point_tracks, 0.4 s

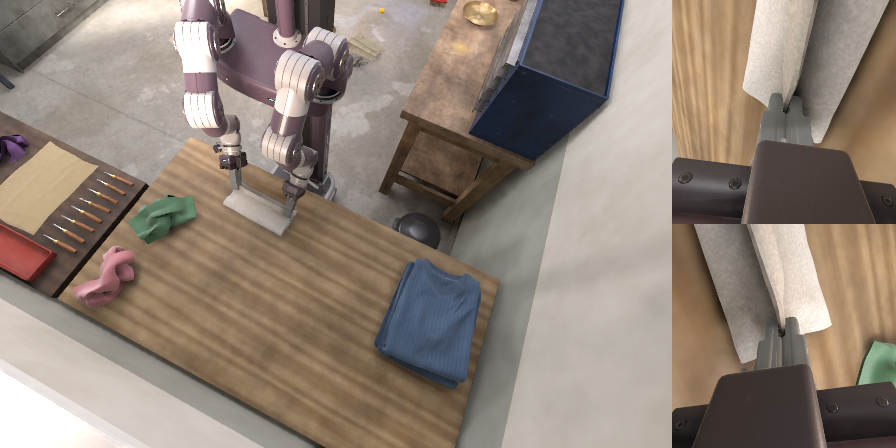R -377 -145 1156, -1 91 41, -40 37 -84, 4. L -180 -42 1135, -36 84 40, 26 -33 91, 4. Base. Camera 1884, 7 -36 -93
0: (231.7, 153.2, 1.106)
1: (237.9, 184.1, 1.166)
2: (233.6, 185.8, 1.146)
10: (296.8, 183.1, 1.086)
11: (288.2, 210.9, 1.146)
12: (285.6, 212.8, 1.124)
base: (0.000, 0.000, 0.000)

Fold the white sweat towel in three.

0: (232.3, 150.5, 1.105)
1: (241.3, 180.6, 1.177)
2: (231.6, 184.3, 1.131)
10: (297.9, 180.6, 1.086)
11: (290.8, 207.5, 1.159)
12: (285.1, 211.6, 1.110)
base: (0.000, 0.000, -0.001)
